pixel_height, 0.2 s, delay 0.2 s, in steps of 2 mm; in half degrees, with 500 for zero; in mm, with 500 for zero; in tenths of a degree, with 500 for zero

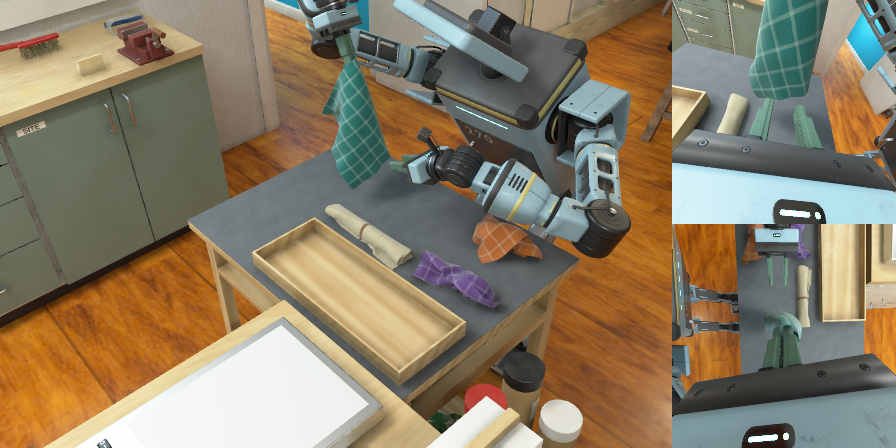R -3 658 1455, 28 88 -39, -63 -14 -76, 2. L 105 871 1339, -60 37 71, 76 0 64, 30. Base. Camera 1890, -4 62 79, 100 6 0

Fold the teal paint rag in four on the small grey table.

R348060616493478522502 L400162509
